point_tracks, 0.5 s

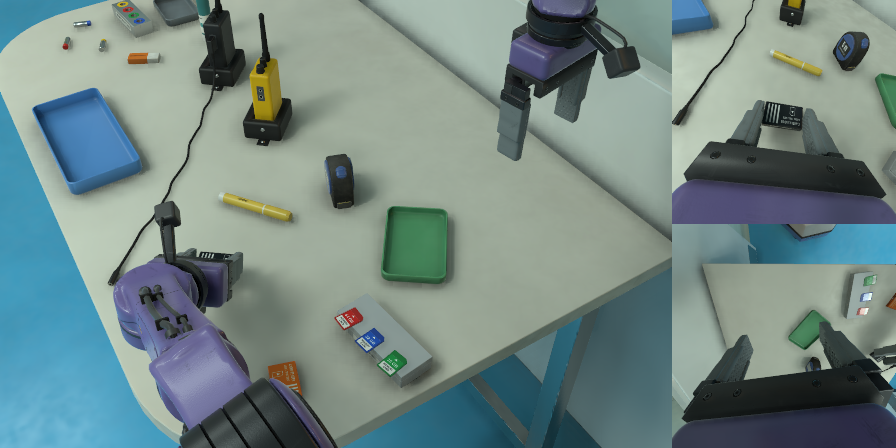R 236 -112 854, 4 72 70, -76 48 -45, 94. L -164 51 990, 14 -18 97, 99 8 -13, 54. Camera 771, -4 -72 -70
0: (556.3, 33.4, 0.771)
1: (568.7, 106.2, 0.880)
2: (506.4, 147.3, 0.829)
10: (182.2, 284.2, 0.874)
11: (239.3, 263.4, 0.986)
12: (186.1, 258.9, 0.995)

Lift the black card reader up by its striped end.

0: (556.8, 33.3, 0.771)
1: (569.1, 106.1, 0.880)
2: (506.8, 147.1, 0.829)
10: (292.4, 256.5, 0.844)
11: (349.8, 244.3, 0.948)
12: (304.0, 233.1, 0.966)
